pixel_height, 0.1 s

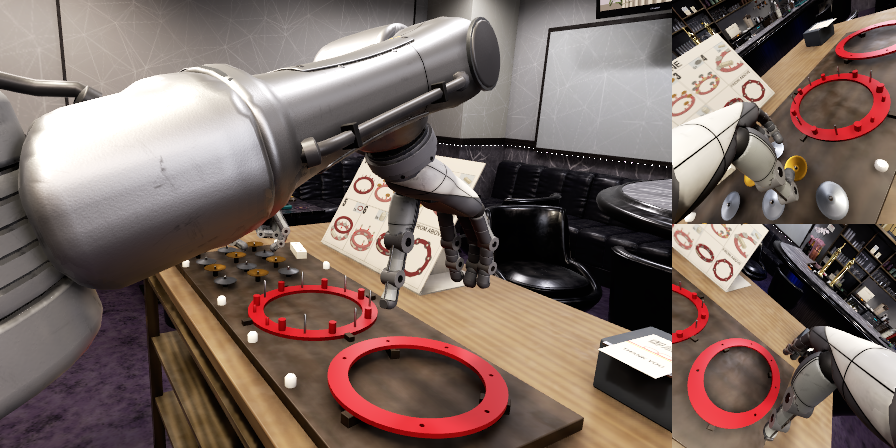R 104 186 508, 0 100 0, 80 0 59, 104, tips 9 -10 133, 25 112 135, 7 113 135, -11 113 131. L -145 290 955, 0 99 -13, -100 0 -4, 27, tips 15 -21 122, 17 -81 124, 7 -47 80, -11 -43 72. Camera 376, 1 24 97, 100 -3 0

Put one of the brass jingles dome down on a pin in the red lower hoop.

R425282190 L257261060500501500499t500500500i500500500r500499499
